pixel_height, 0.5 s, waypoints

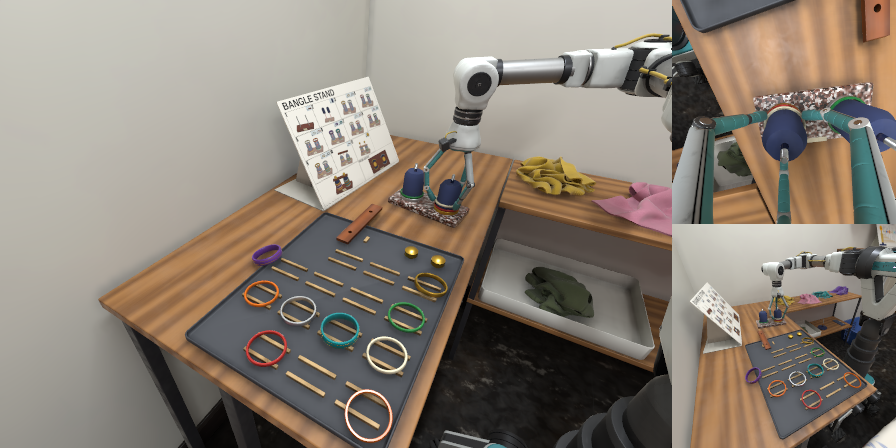R 299 436 758, 0 100 0, -23 0 97, 60, tips 0 -35 199, 32 19 199, -32 18 199. Camera 485, 1 56 83, 100 -1 0

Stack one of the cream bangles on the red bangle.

R447201042500501501507t500497500i504502500m496502500
